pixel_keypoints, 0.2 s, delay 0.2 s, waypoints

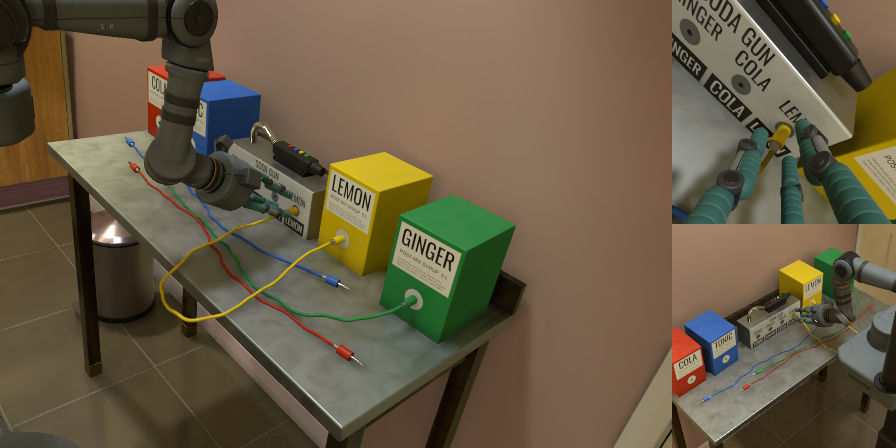R -116 -42 1152, 55 22 80, 48 -87 -9, 34. Camera 605, 15 -87 -47

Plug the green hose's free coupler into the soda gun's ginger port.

R393401463418450472429416480
